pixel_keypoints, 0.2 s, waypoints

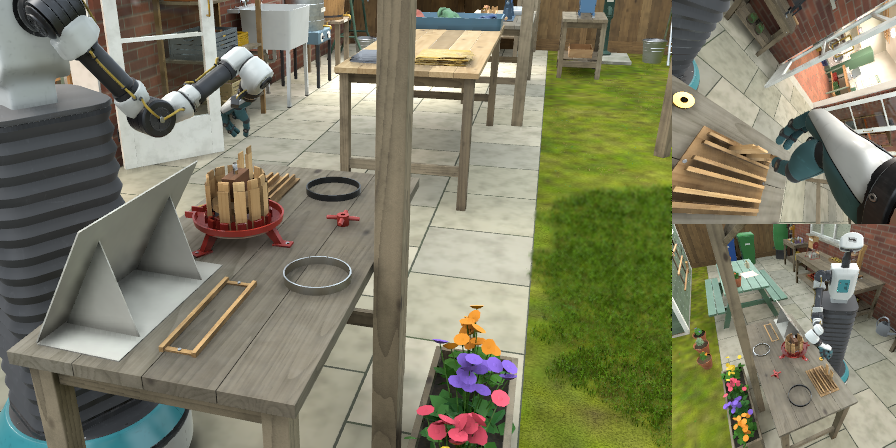R -283 -272 2002, 16 73 66, -89 -18 41, 20, tips 15 29 124, 23 64 125, 6 64 125, -10 40 66, -21 39 60. Base. Camera 1509, -1 -92 -40

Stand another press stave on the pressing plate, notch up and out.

R394323512411374513396371513t500500500i500500500m500501500r500500499l500500500 B500500500
